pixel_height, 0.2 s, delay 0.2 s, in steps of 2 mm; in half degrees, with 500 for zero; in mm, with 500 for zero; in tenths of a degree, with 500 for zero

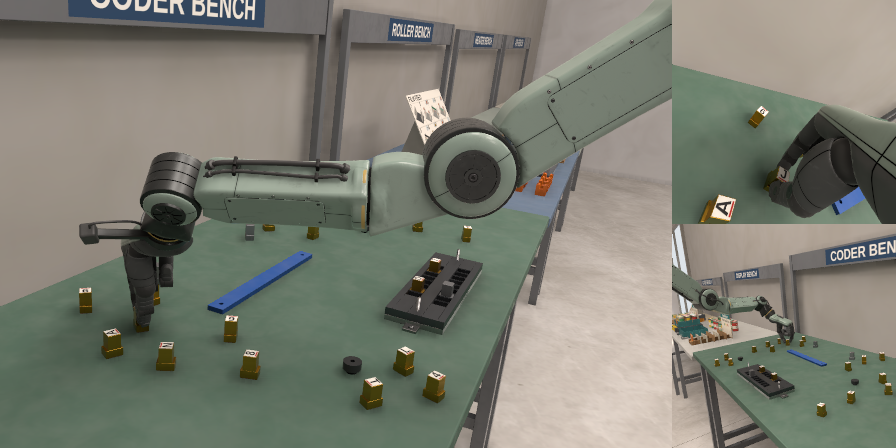R -247 429 838, -3 100 5, -41 -6 91, 2, tips 19 41 148, 21 72 149, 8 52 84, -14 48 75. Base. Camera 1323, 3 31 95, 100 -9 0

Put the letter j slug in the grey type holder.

R146283467500500500498t501515495i502486495m500500495r500501496
